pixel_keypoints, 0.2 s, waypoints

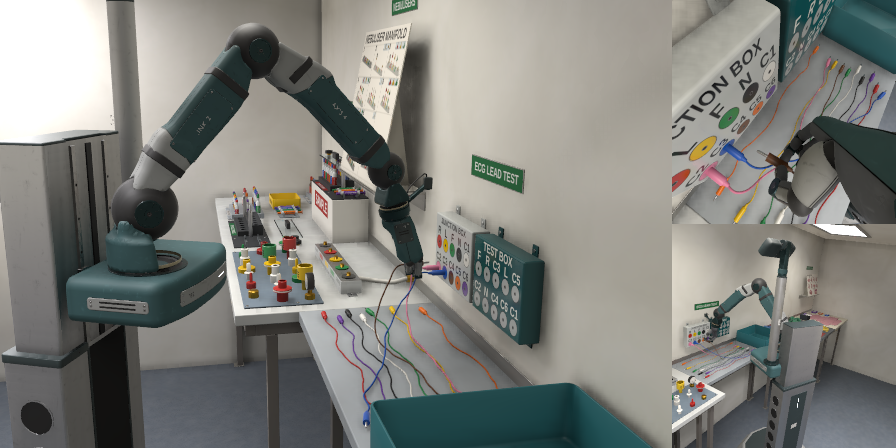R 164 95 1492, 12 57 81, 20 79 -58, 1, tips 18 35 106, 19 56 108, 6 45 63. Base. Camera 575, 0 -98 -22

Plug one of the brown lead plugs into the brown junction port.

R579538501581579499582586501t501505497i501494497m500500500
